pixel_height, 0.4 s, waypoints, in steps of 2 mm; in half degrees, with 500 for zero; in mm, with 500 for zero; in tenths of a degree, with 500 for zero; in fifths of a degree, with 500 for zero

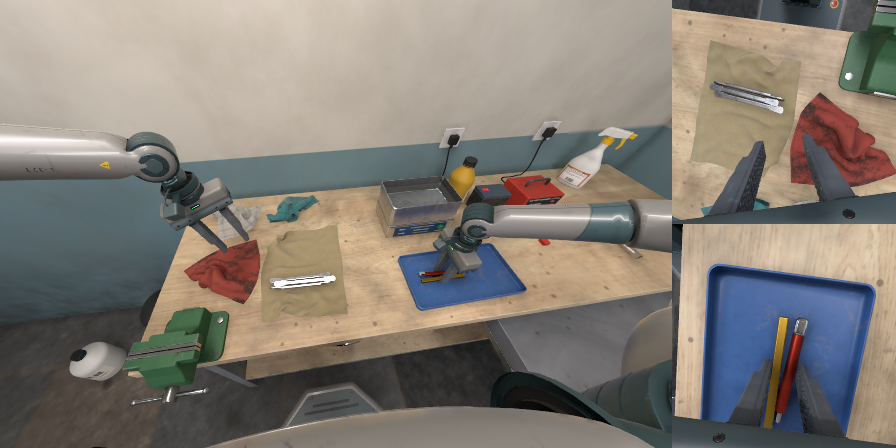R 345 660 367, 0 100 0, -15 0 99, 32. L -267 468 357, 21 98 3, -86 20 -47, 49. Base. Head -8 48. Camera 1580, 0 75 67, 100 0 0

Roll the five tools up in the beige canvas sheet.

R440273460500500500497 L233240556 B500500500
